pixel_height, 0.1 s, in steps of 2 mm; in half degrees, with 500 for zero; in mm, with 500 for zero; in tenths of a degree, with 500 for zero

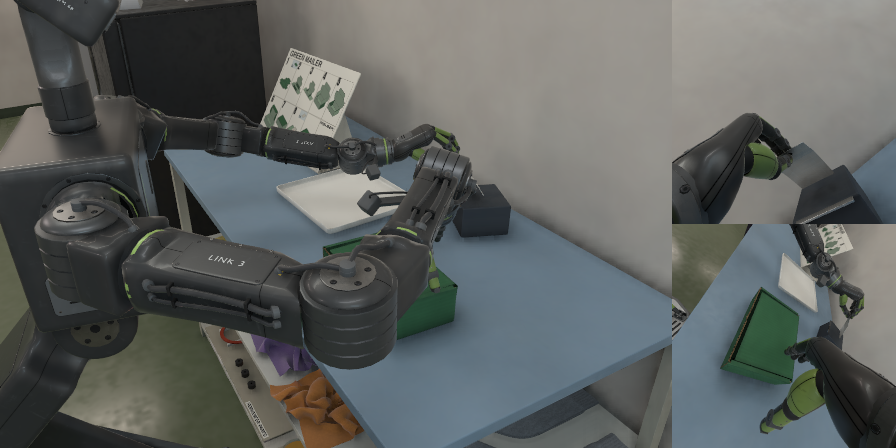R 125 527 804, 12 99 -7, -15 9 98, 96, tips 15 -12 123, 21 105 124, 4 106 125, -13 107 121, -28 104 102. L 241 506 1209, 85 53 6, -53 85 -4, 0, tips 15 -43 123, 21 -54 125, 5 -56 125, -12 -52 121, -28 -52 109. Base. Camera 1437, -2 48 88, 100 3 0

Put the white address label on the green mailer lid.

R422267455t500500500i500500500l500500500 L452154470t500494498i500506498m500503499r500501499l500500500 B500500500
